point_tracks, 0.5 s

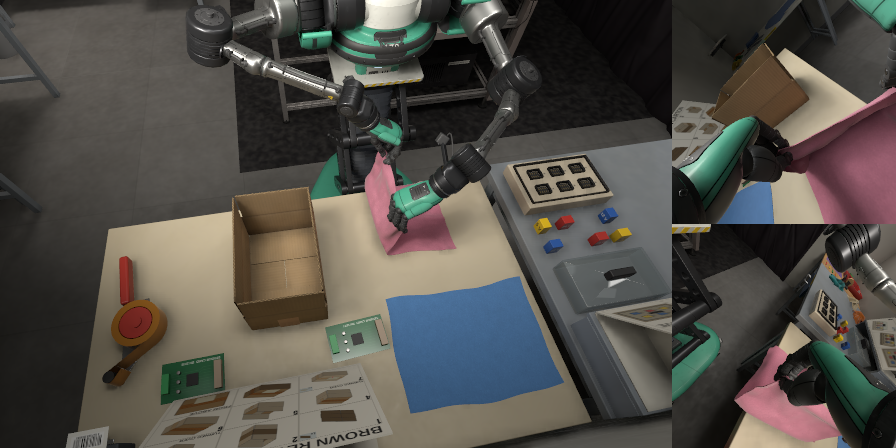R 125 -190 1011, -4 58 81, 98 -12 14, 0, tips 14 51 120, 23 53 125, 4 56 126, -12 50 122, -28 52 110. L 160 -14 916, -4 56 83, 98 -12 13, 0, tips 19 -49 121, 22 -60 127, 4 -48 121, -12 -49 121, -27 -52 109. Base. Camera 1711, 0 -51 -86
0: (388.2, 116.7, 0.914)
1: (377.6, 153.1, 1.010)
2: (384.7, 152.4, 1.013)
3: (0.014, 0.051, 0.120)
4: (0.023, 0.053, 0.125)
5: (0.004, 0.056, 0.126)
6: (-0.012, 0.050, 0.122)
7: (-0.028, 0.052, 0.110)
10: (410.8, 185.8, 0.817)
11: (404.6, 216.9, 0.917)
12: (396.7, 217.8, 0.914)
13: (0.019, -0.049, 0.121)
14: (0.022, -0.060, 0.127)
15: (0.004, -0.048, 0.121)
16: (-0.012, -0.049, 0.121)
17: (-0.027, -0.052, 0.109)
base: (0.000, 0.000, 0.000)

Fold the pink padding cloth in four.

0: (401.2, 121.9, 0.937)
1: (386.8, 157.1, 1.031)
2: (393.7, 156.8, 1.035)
3: (0.020, 0.076, 0.104)
4: (0.019, 0.035, 0.116)
5: (0.005, 0.046, 0.120)
10: (425.1, 189.9, 0.840)
11: (414.2, 220.1, 0.940)
12: (406.7, 220.8, 0.936)
13: (0.020, -0.076, 0.103)
14: (0.019, -0.033, 0.115)
15: (0.005, -0.047, 0.120)
